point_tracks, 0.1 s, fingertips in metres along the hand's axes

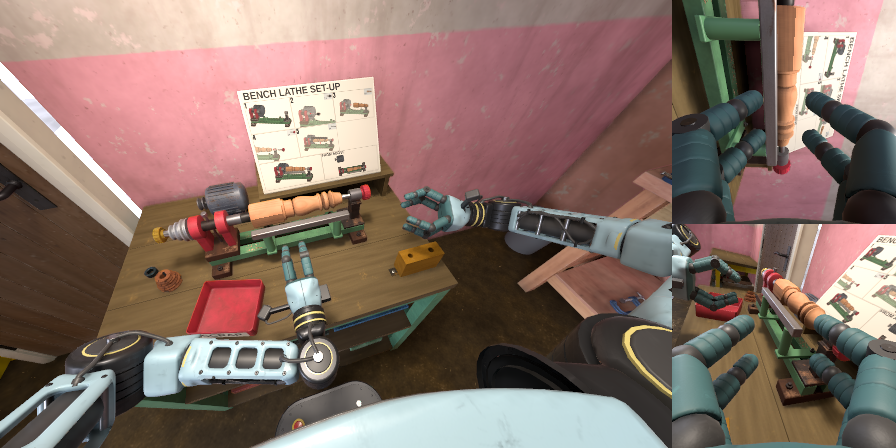R 179 -29 549, -100 -4 4, 5 -90 44, 45, tips 19 -31 131, 19 31 131, -19 30 131, -19 -31 131. L -92 72 511, -29 -71 64, -2 -66 -75, 32, tips 18 24 131, 19 -24 131, -19 -24 131, -19 24 131. Base. Head -16 49. Camera 586, 0 -65 -76
0: (458.3, 212.8, 0.544)
1: (409.5, 223.0, 0.534)
2: (407.0, 199.7, 0.563)
3 thumb: (0.019, -0.031, 0.131)
4 index: (0.019, 0.031, 0.131)
5 middle: (-0.019, 0.030, 0.131)
6 ring: (-0.019, -0.031, 0.131)
10: (305.5, 304.2, 0.434)
11: (293.1, 247.9, 0.491)
12: (296.6, 260.7, 0.531)
13 thumb: (0.018, 0.024, 0.131)
14 index: (0.019, -0.024, 0.131)
15 middle: (-0.019, -0.024, 0.131)
16 ring: (-0.019, 0.024, 0.131)
base: (0.000, 0.000, 0.000)
head: (-0.287, 0.860)

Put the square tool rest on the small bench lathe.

done
